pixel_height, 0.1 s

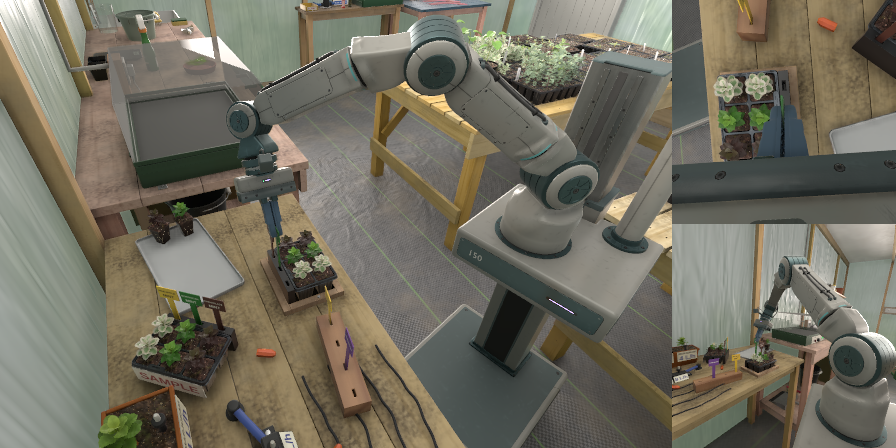R -119 517 620, 19 89 -41, -90 0 -43, 1. Camera 682, 1 63 78, 100 -1 0

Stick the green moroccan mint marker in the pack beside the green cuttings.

R274230163500499500499
